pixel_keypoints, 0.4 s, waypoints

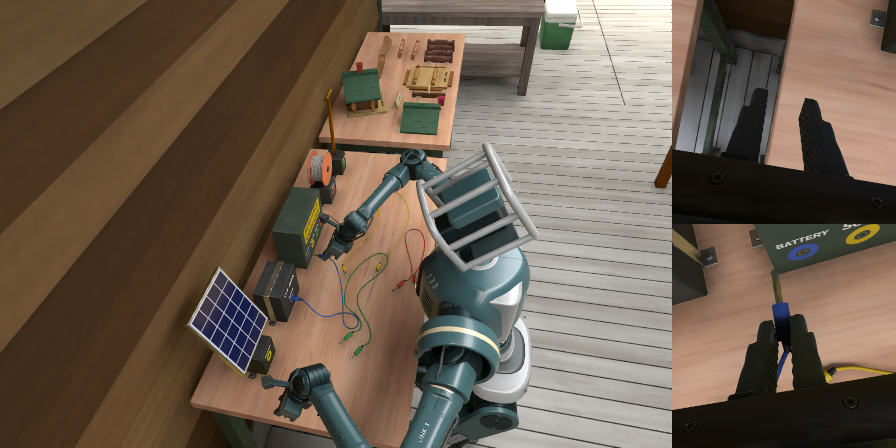R -34 105 1643, -45 52 72, 29 -68 67, 12. L -141 466 1253, -43 55 71, 26 -68 68, 27. Base. Camera 1298, -9 -72 -69

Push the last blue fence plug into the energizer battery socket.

R506507515489539515490532510 L462747500 B500500500
